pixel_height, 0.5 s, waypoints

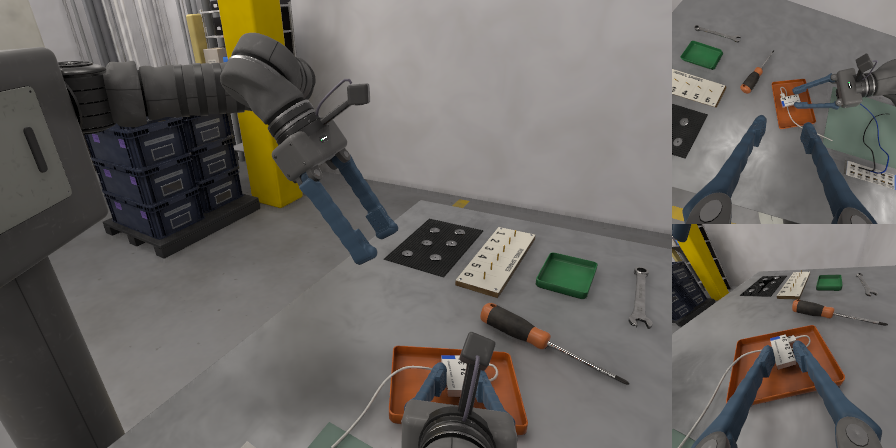R 122 424 391, 25 42 87, 96 -3 -26, 30. L 28 268 492, 51 81 -28, -47 -1 -88, 55. Camera 458, -3 44 90, 100 8 0

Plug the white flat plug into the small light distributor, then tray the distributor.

R457385025500500500490 L372237190
